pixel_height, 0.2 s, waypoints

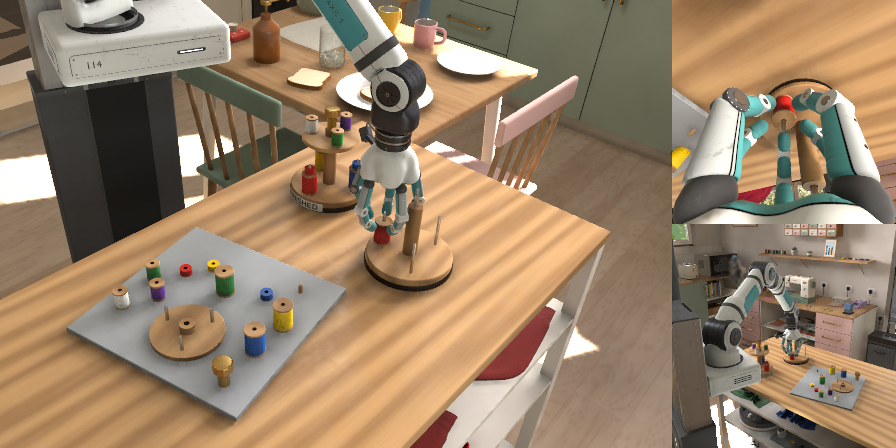R 117 681 956, 0 100 -1, 85 0 -52, 43, tips 0 -29 147, 28 -9 147, 17 23 147, -18 24 147, -28 -9 146. Base. Camera 754, 3 59 81, 100 -5 0

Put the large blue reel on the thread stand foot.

R384203105500500500502t500499500i502499500m501501500r500500500l500500500 B500500500
